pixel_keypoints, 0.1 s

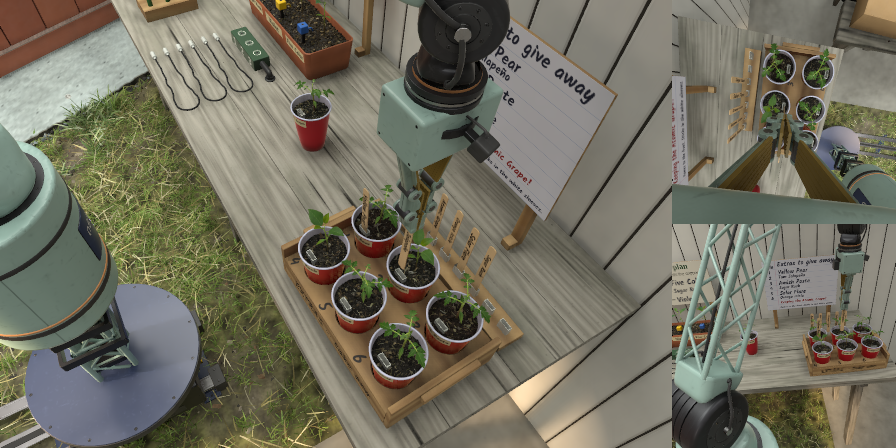R 116 -13 758, -2 60 80, -85 41 -32, 0. Base. Camera 1672, 1 -59 -80

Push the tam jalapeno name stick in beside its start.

R586411510578488508571494510 B500500500
